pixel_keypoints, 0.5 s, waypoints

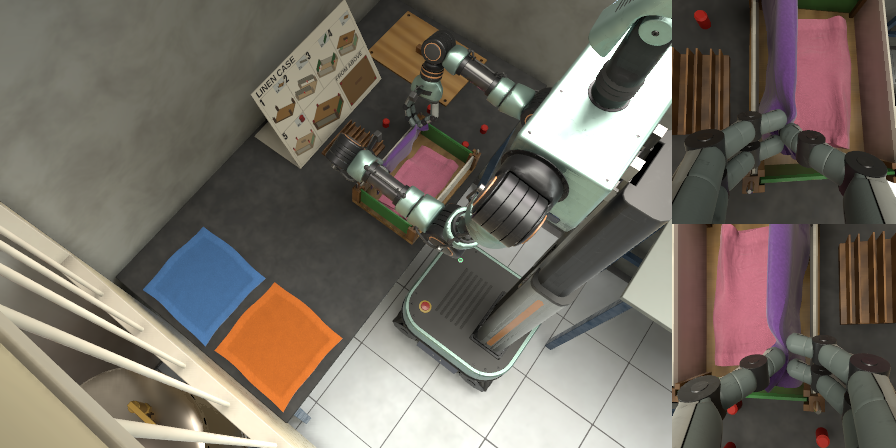R 234 -290 1618, -12 69 71, -80 -49 35, 1, tips 0 -8 143, 12 10 145, -12 10 145. L 119 -159 1568, 42 5 90, 72 58 -37, 0, tips 0 6 142, 12 -6 145, -12 -7 145. Base. Camera 2368, -2 -38 -93

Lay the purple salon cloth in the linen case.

R589295505581349506578347504t500518490i500484493m500485493 L524404505544417505538411505t500482490i500516492m500516492 B500500500
